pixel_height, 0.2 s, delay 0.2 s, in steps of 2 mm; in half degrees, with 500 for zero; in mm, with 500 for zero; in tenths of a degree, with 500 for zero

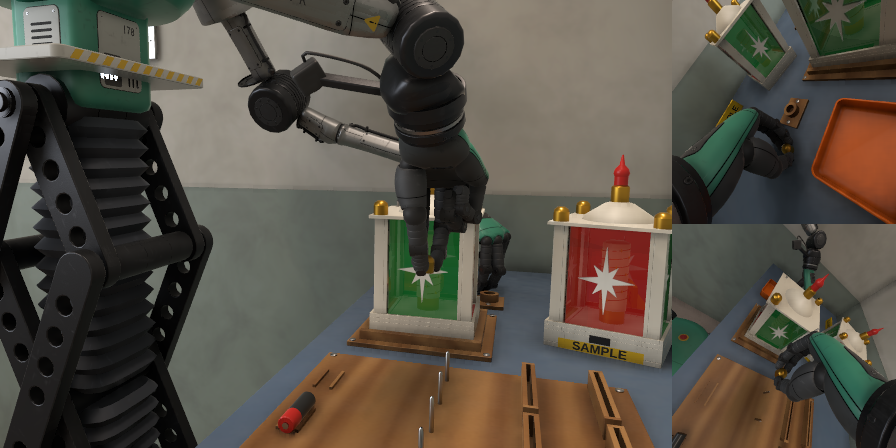R 87 102 527, -1 100 0, 39 0 92, 9, tips 14 35 124, 23 58 125, 6 60 125, -10 43 56, -22 42 51. L 235 214 883, 0 100 0, -53 0 85, 8, tips 14 -35 123, 23 -59 125, 6 -58 125, -10 -43 56, -22 -42 51. Base. Camera 1028, 0 13 99, 100 0 0

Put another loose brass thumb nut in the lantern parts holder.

R407314434501546499491t501510497i499495498m500493497r500500500l500500500 L475283407500500500492t501488496i499508497m500505498r500500500l501500501 B500500500
